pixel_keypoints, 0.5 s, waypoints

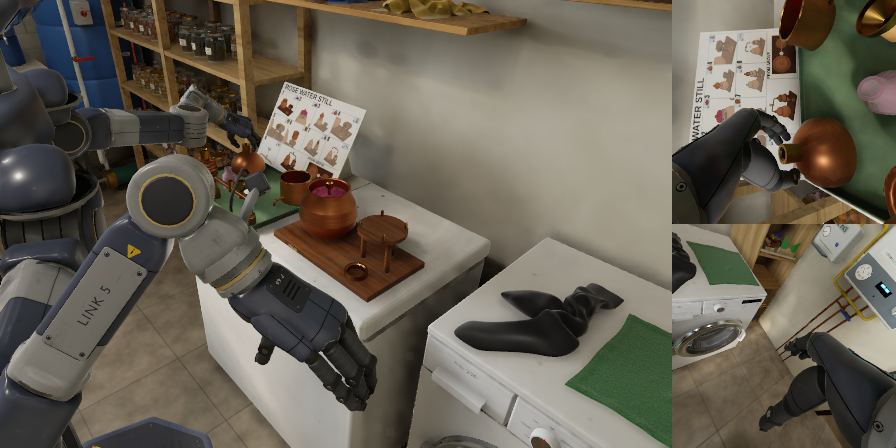R -25 156 498, 1 84 55, 96 15 -25, 96, tips 15 -12 123, 21 106 124, 4 106 125, -13 107 122, -28 104 102. L -310 -268 1575, 7 43 90, -99 -11 13, 43, tips 15 -17 125, 23 -75 126, 7 -75 126, -10 -40 66, -21 -39 60. Base. Camera 712, 2 -85 -53

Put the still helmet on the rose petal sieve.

R470586500 L400353502404384502416386503t500491500i500511500m500511500r500500500l501500499 B500500500
